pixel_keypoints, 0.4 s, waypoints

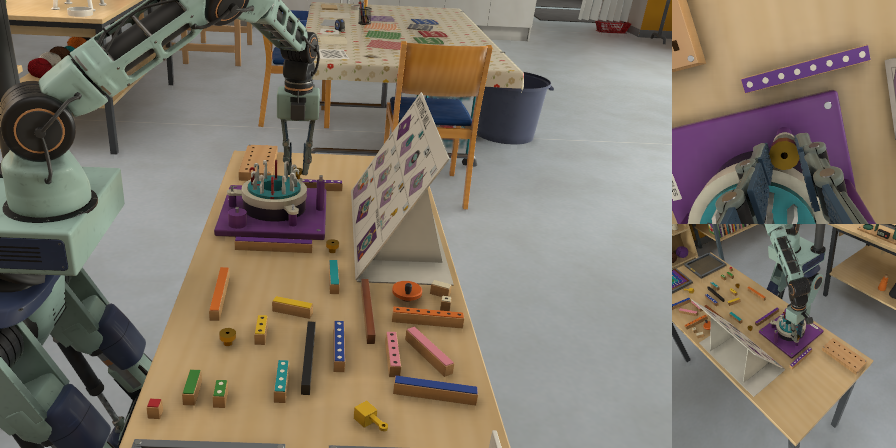R -92 -140 1558, -4 89 46, 100 3 4, 25. Base. Camera 686, 4 -89 -46

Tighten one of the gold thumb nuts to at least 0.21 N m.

R460339500455407508465414491 B500500500
